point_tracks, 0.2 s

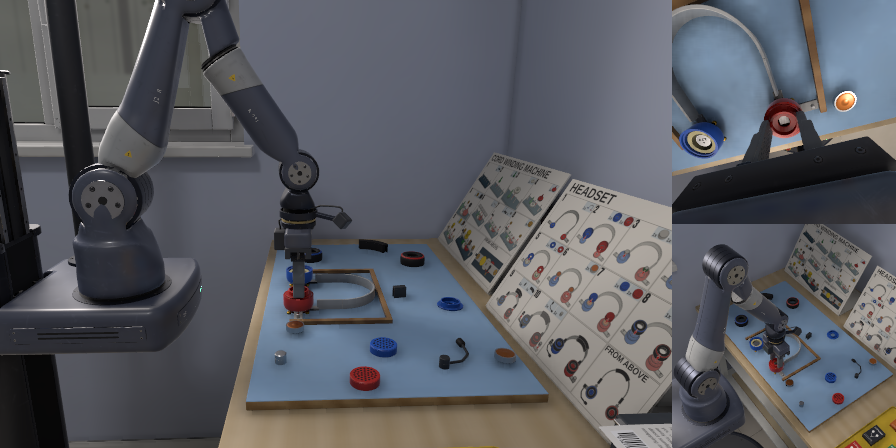R -71 119 920, -1 97 25, 5 25 -97, 37. Base. Camera 409, 1 -97 -25
0: (297.7, 224.8, 0.890)
1: (298.3, 280.0, 0.947)
2: (297.7, 291.3, 0.892)
base: (0.000, 0.000, 0.000)

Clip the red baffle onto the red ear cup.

0: (297.3, 228.1, 0.891)
1: (298.0, 284.1, 0.943)
2: (297.5, 293.4, 0.899)
base: (0.000, 0.000, 0.001)
